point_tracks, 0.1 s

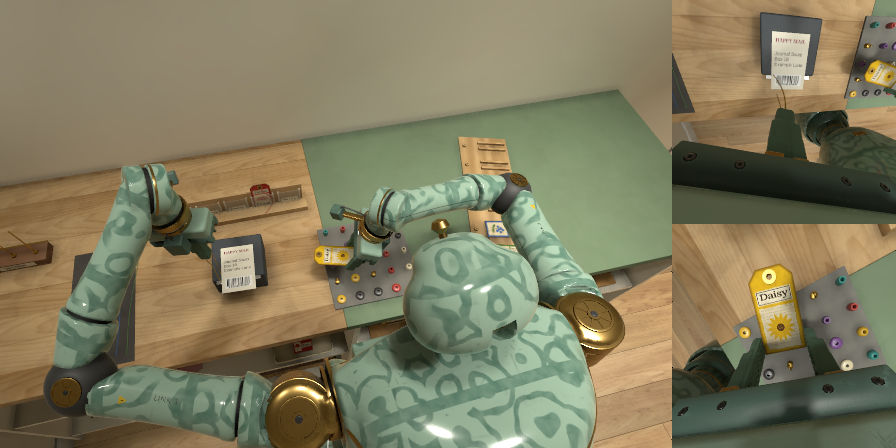R 36 71 959, -33 47 82, 4 -86 51, 49. L -254 54 799, 14 50 85, 99 -8 -12, 0. Base. Camera 964, 2 -51 -86
0: (371.2, 229.8, 0.860)
1: (350.2, 267.1, 0.941)
2: (350.9, 240.5, 0.976)
10: (173.4, 219.7, 0.696)
11: (208.0, 250.8, 0.797)
12: (198.2, 251.5, 0.800)
base: (0.000, 0.000, 0.000)

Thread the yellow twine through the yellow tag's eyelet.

0: (371.3, 229.7, 0.862)
1: (350.3, 265.1, 0.945)
2: (351.1, 242.1, 0.975)
10: (203.7, 211.7, 0.694)
11: (236.6, 244.4, 0.794)
12: (226.6, 245.0, 0.797)
